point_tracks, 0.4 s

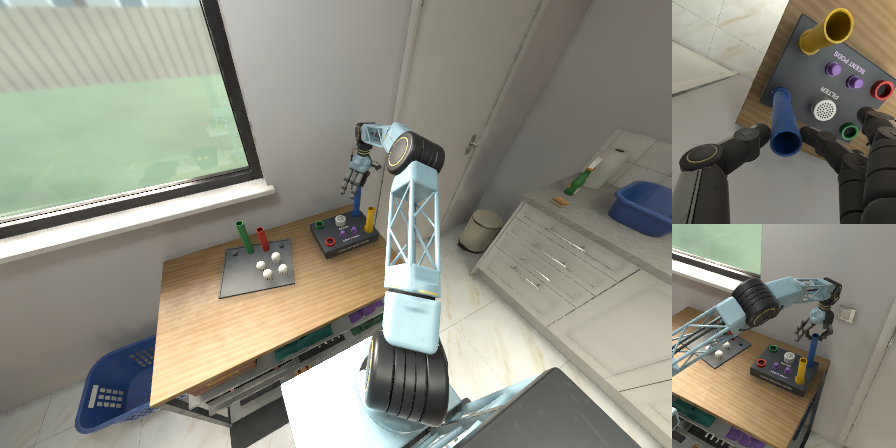R 120 -201 1179, -5 74 67, -63 50 -60, 33, tips 0 -28 174, 30 95 176, 0 28 178, -30 97 176. Base. Camera 938, 0 -72 -69
0: (360.6, 163.8, 1.100)
1: (360.6, 182.9, 1.195)
2: (354.9, 186.8, 1.164)
3: (0.000, -0.028, 0.174)
4: (0.030, 0.095, 0.176)
5: (0.000, 0.028, 0.178)
6: (-0.030, 0.097, 0.176)
base: (0.000, 0.000, 0.000)

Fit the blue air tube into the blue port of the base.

0: (360.7, 163.1, 1.096)
1: (361.4, 181.7, 1.195)
2: (354.3, 186.7, 1.156)
3: (0.000, -0.036, 0.175)
4: (0.030, 0.110, 0.168)
5: (0.000, 0.036, 0.178)
6: (-0.030, 0.111, 0.168)
